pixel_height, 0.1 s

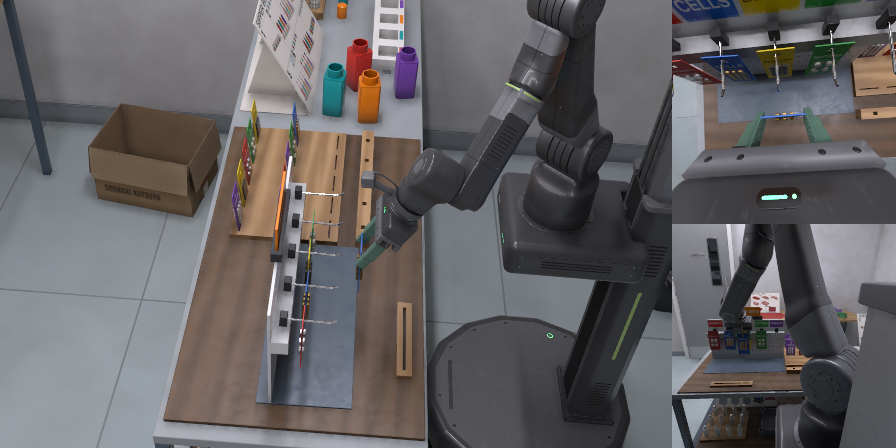R 102 1163 1189, -50 87 3, 5 0 100, 54. Base. Camera 1375, 3 68 73, 100 -4 0

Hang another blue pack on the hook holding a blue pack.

R361253213500500500495
